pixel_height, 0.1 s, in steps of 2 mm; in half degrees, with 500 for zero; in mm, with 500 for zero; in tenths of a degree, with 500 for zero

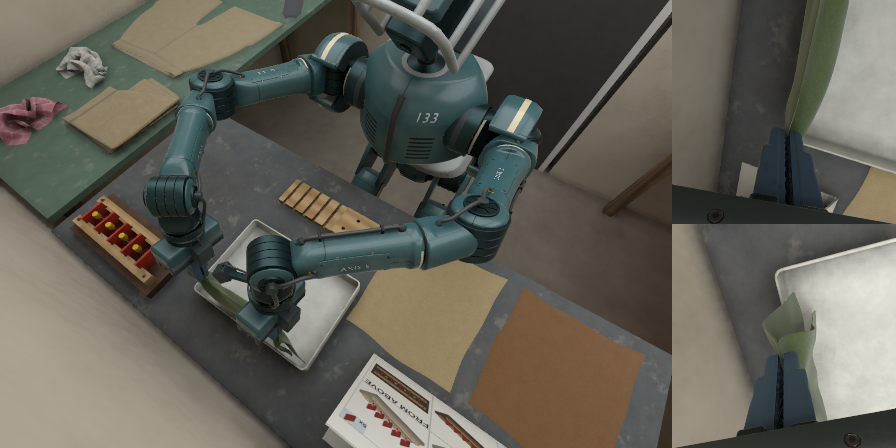R -294 605 238, -14 97 -21, 55 25 80, 3. L -135 602 124, -16 96 -22, 56 27 79, 2. Base. Camera 1576, -3 87 49, 100 4 0

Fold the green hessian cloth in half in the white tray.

R201272484499501501503 L274329485500500500498 B500500500
